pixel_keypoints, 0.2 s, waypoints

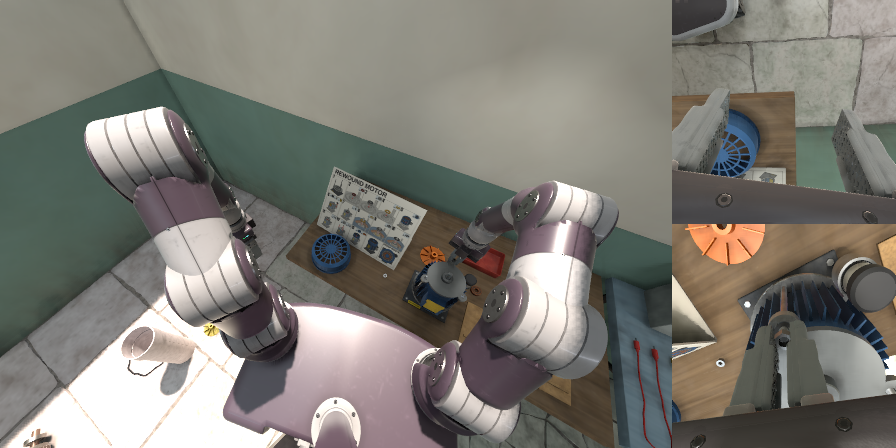R 413 120 775, 0 57 82, 68 61 -42, 12. L -274 68 704, 0 57 82, -72 -57 39, 80. Base. Camera 914, 0 -57 -82

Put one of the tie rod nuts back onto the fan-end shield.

R634525506614549502619554509 L398498500 B500500500
